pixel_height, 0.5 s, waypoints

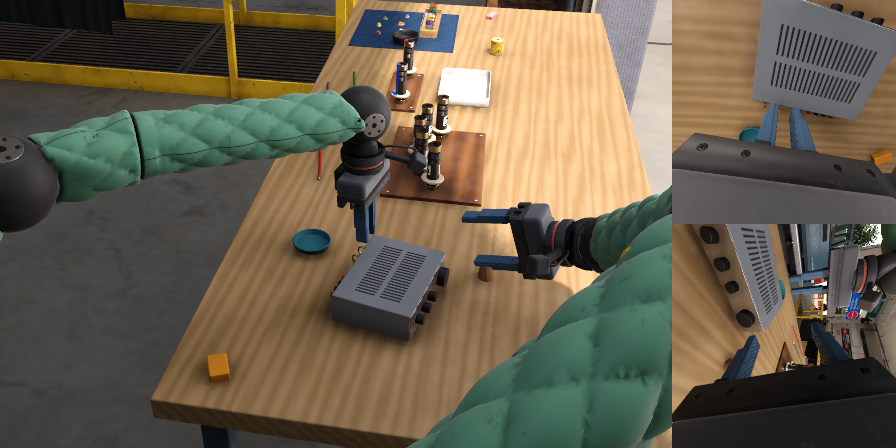R 220 695 975, -81 31 50, -31 -95 8, 73. L 48 717 1031, 5 100 -2, -40 0 -91, 17. Camera 813, 0 56 83, 100 0 0

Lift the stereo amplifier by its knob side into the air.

R473257092490487503500 L365230095500500500500
